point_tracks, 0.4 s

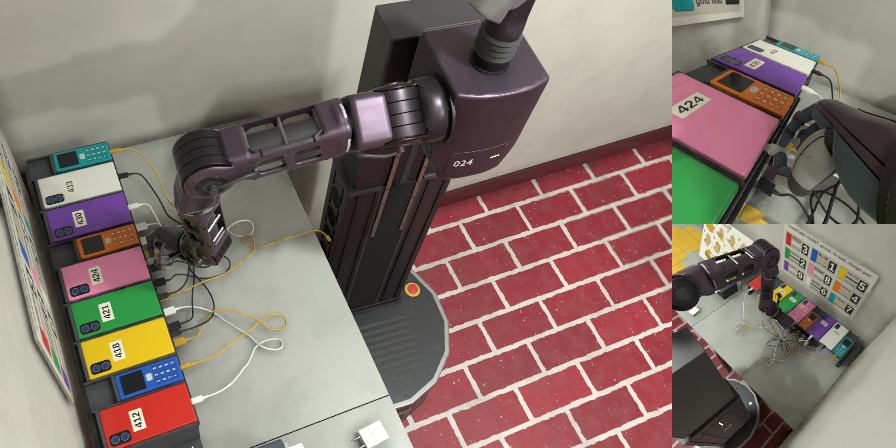R -371 73 1505, -49 62 61, -44 -78 45, 2, tips 15 28 90, 18 47 92, 6 38 53, -8 36 47, -18 35 43. Base. Camera 1450, 12 -52 -84
0: (174.5, 222.0, 1.432)
1: (155.2, 263.0, 1.500)
2: (151.6, 254.4, 1.510)
3: (0.015, 0.028, 0.090)
4: (0.018, 0.047, 0.092)
5: (0.006, 0.038, 0.053)
6: (-0.008, 0.036, 0.047)
7: (-0.018, 0.035, 0.043)
base: (0.000, 0.000, 0.000)

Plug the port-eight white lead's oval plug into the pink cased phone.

0: (171.4, 224.3, 1.428)
1: (151.6, 264.4, 1.497)
2: (148.7, 256.4, 1.506)
3: (0.019, 0.051, 0.075)
4: (0.020, 0.026, 0.075)
6: (-0.009, 0.036, 0.047)
